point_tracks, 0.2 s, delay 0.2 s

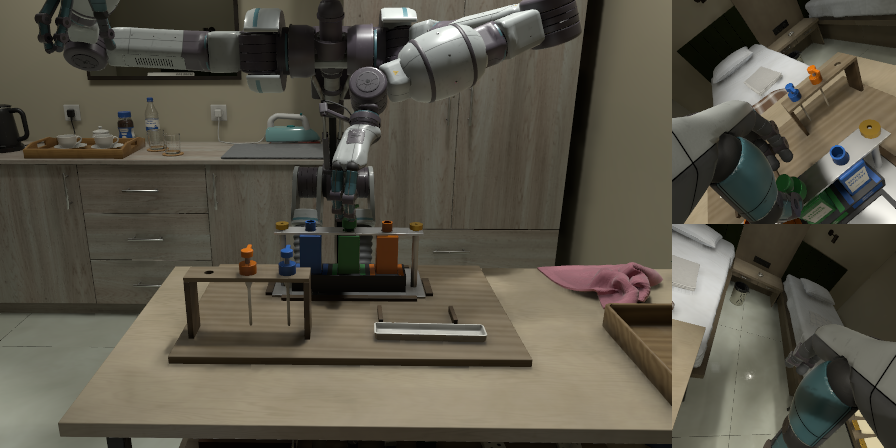R -532 -382 1214, 1 95 31, -44 28 -86, 119, tips 21 -14 152, 30 130 154, 6 130 155. L 25 -34 1187, 0 95 32, 19 -31 93, 42, tips 24 -27 153, 34 -90 155, 9 -89 155. Base. Camera 535, 0 -95 -31
0: (74.5, -19.5, 1.177)
1: (108.3, 41.7, 1.274)
2: (54.8, 42.4, 1.155)
3: (0.021, -0.014, 0.152)
4: (0.030, 0.130, 0.154)
5: (0.006, 0.130, 0.155)
10: (347.8, 149.1, 1.149)
11: (349.9, 202.5, 1.216)
12: (344.6, 211.0, 1.159)
13: (0.024, -0.027, 0.153)
14: (0.034, -0.090, 0.155)
15: (0.009, -0.089, 0.155)
base: (0.000, 0.000, 0.000)

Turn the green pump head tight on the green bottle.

0: (74.6, -19.6, 1.177)
1: (108.3, 41.6, 1.274)
2: (54.8, 42.3, 1.155)
10: (360.6, 152.6, 1.120)
11: (362.1, 206.9, 1.188)
12: (357.1, 216.3, 1.129)
13: (0.021, -0.025, 0.154)
14: (0.034, -0.089, 0.155)
